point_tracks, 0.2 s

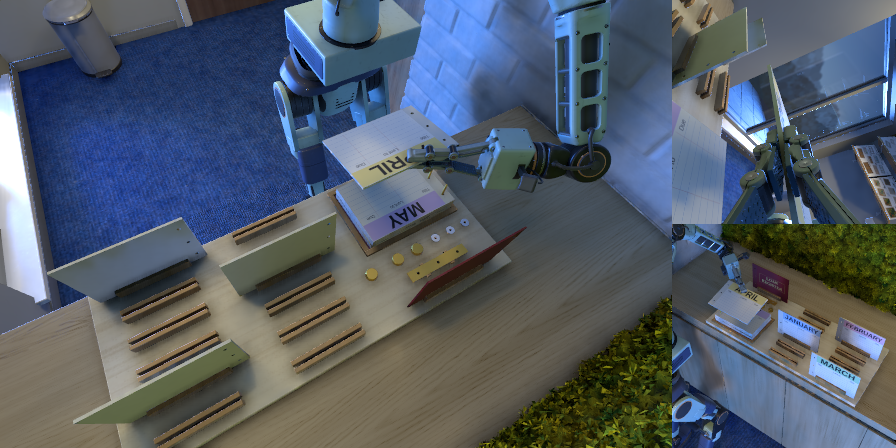R 148 -118 637, -100 -3 8, -5 -61 -79, 3. Base. Camera 687, 3 -49 -87
0: (484.9, 158.7, 0.627)
1: (415.7, 162.8, 0.646)
2: (417.4, 153.0, 0.627)
base: (0.000, 0.000, 0.000)

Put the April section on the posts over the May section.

0: (482.9, 178.3, 0.675)
1: (418.9, 178.7, 0.689)
2: (421.0, 171.9, 0.672)
